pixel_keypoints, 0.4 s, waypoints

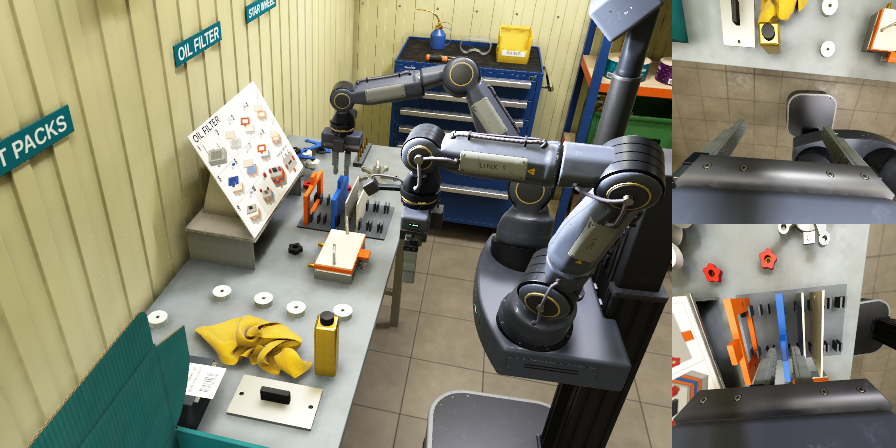R 15 -156 1662, -2 85 53, 97 15 -20, 21. L 144 62 1073, -1 84 54, 24 -52 82, 110. Base. Camera 918, 2 -84 -54

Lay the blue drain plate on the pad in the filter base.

R504379510496434510510437510 L581466500 B500500500
